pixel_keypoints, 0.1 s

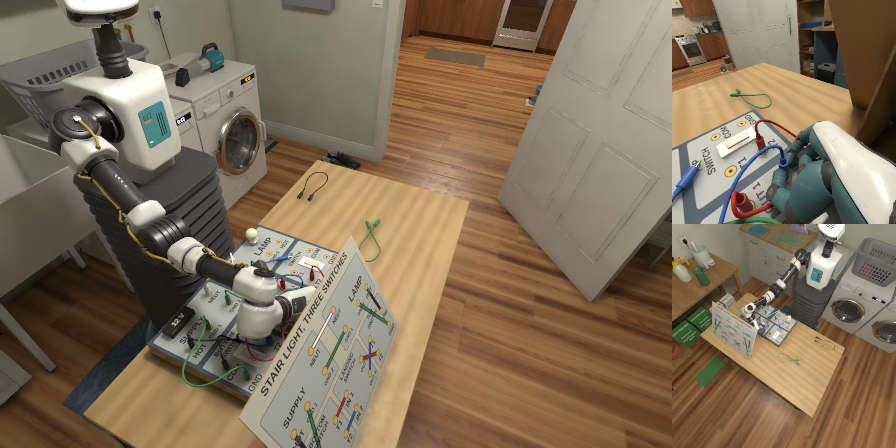R -89 180 963, -13 8 99, 98 -12 14, 0, tips 24 37 104, 18 58 108, 7 45 63, -11 43 55, -22 42 51. Base. Camera 830, 3 -74 -67

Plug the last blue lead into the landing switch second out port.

R465612504459604504467603504t496517491i504481488m500500501r500500501l500500500 B500500500
